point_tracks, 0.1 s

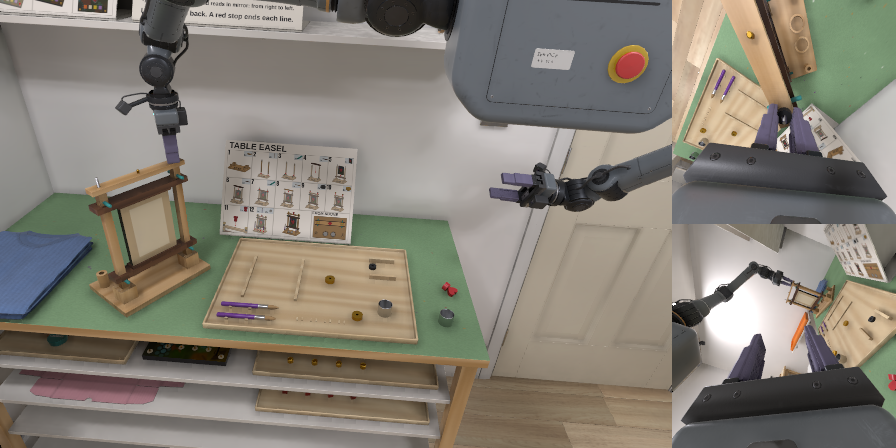R 417 -96 1126, -99 -11 -10, -14 47 87, 56. L -402 -167 1091, -4 85 52, -39 -49 77, 22. Base. Camera 1593, 5 -85 -52
0: (543.8, 190.5, 1.139)
1: (506.5, 176.6, 1.093)
2: (492.6, 193.0, 1.160)
10: (163.3, 106.8, 1.028)
11: (170.4, 151.9, 1.107)
12: (172.2, 158.4, 1.075)
base: (0.000, 0.000, 0.000)

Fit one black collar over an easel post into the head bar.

0: (543.8, 190.6, 1.139)
1: (506.5, 176.7, 1.093)
2: (492.6, 193.0, 1.159)
10: (163.5, 107.3, 1.028)
11: (170.3, 151.2, 1.113)
12: (172.8, 159.9, 1.070)
